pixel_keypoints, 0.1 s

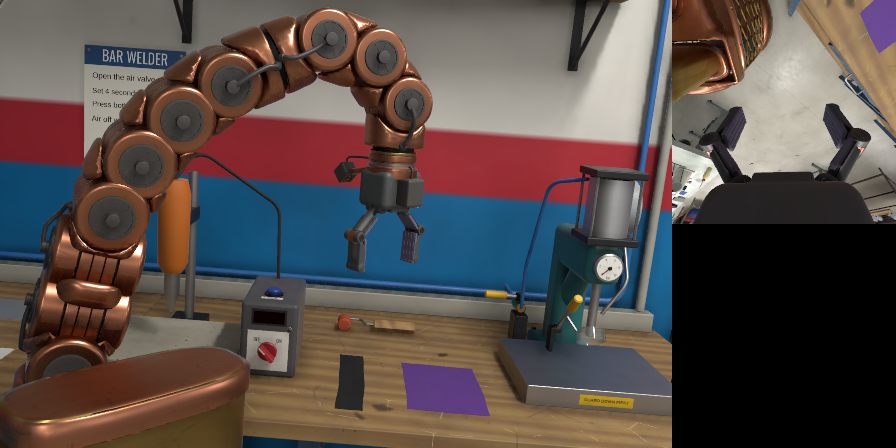R 65 58 943, -7 98 18, 73 -7 68, 96. Camera 1423, 7 -98 -18

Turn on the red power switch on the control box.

R552455504515591504572574504
